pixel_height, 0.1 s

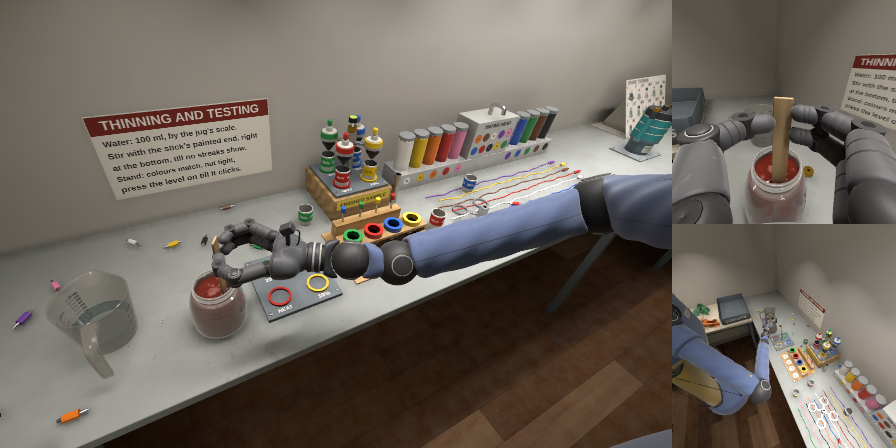R -203 476 478, -100 0 3, 3 0 100, 16, tips 0 -22 159, 15 17 160, -15 17 160. Base. Camera 695, 4 63 77, 100 -7 0

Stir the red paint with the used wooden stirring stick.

R208244219500500500485t500509495i500493496m500494498 B500500500
